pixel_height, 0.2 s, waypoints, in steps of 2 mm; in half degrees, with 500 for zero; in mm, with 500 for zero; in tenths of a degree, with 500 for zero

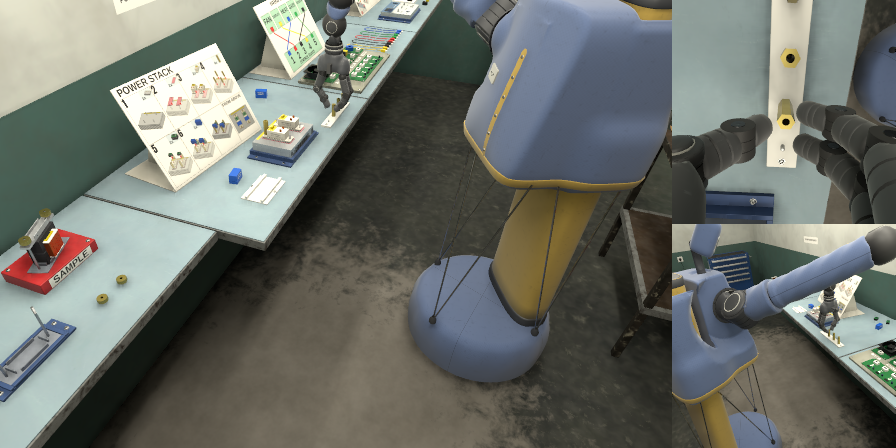R 7 700 1524, 0 100 -1, 94 0 -34, 18, tips 0 -21 177, 15 20 178, -15 19 178. Base. Camera 1579, 2 63 77, 100 -3 0

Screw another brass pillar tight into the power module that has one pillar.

R332102440500501501489t500506500i500495500m500495500 B500500500
